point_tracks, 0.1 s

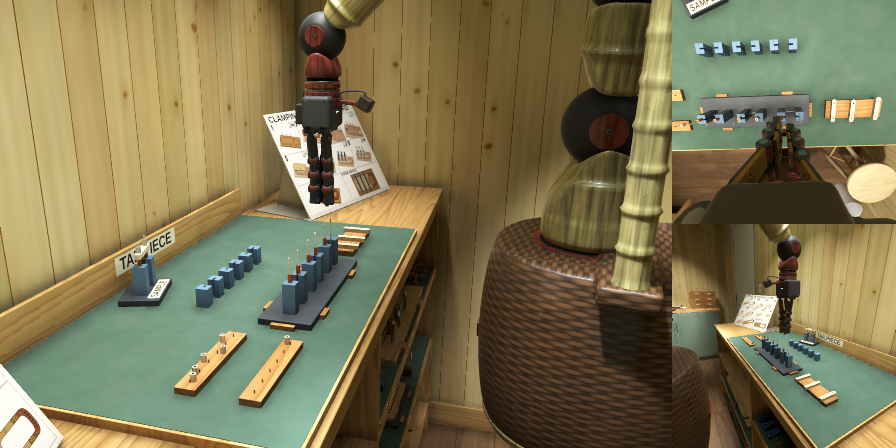R -23 -57 1103, 0 96 28, 27 -27 93, 6. Camera 444, 0 -96 -29
0: (321.9, 127.3, 1.070)
1: (320.3, 193.8, 1.091)
2: (324.4, 190.8, 1.115)

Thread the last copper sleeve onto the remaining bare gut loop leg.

0: (324.9, 132.2, 1.099)
1: (324.0, 196.4, 1.125)
2: (327.0, 193.9, 1.143)
